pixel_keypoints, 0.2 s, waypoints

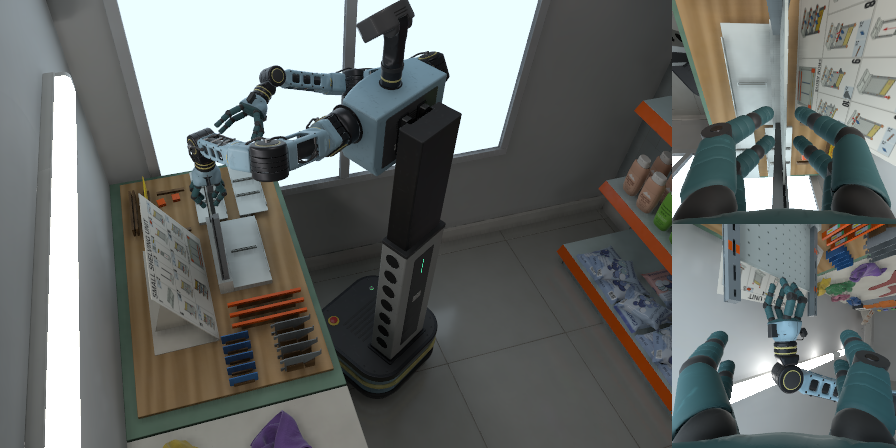R -300 -276 1875, -45 85 -28, 88 36 -31, 112, tips 18 -66 131, 19 66 131, -19 66 131, -19 -66 131. L -387 -76 1869, -7 69 72, -96 16 -24, 21, tips 19 19 131, 19 -18 131, -19 -18 131, -19 19 131. Base. Camera 1611, 2 -68 -73

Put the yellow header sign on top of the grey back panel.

R421318500t500500501i500499500m500500500r500500500 L369409492365456492379453492t500500500i500500500m500500500r500500500 B500500500
